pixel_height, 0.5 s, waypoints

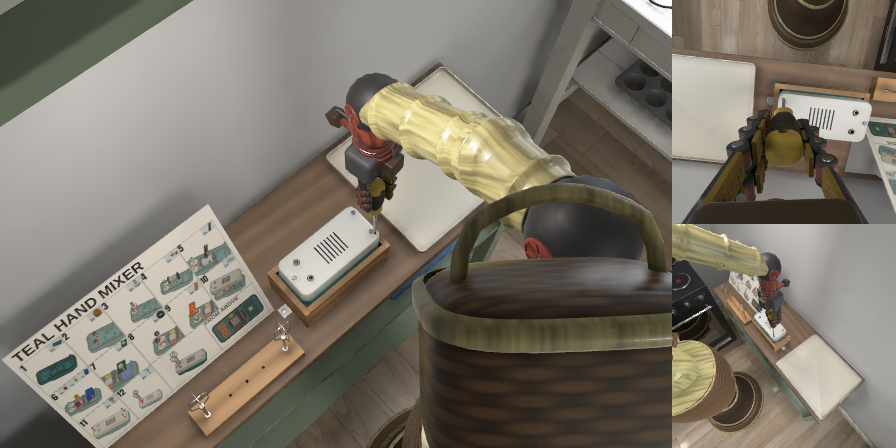R 58 1147 574, 3 100 -2, -64 1 -77, 30. Base. Camera 1439, -1 91 41, 100 1 0

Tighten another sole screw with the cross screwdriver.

R373190307500476500491 B500500500
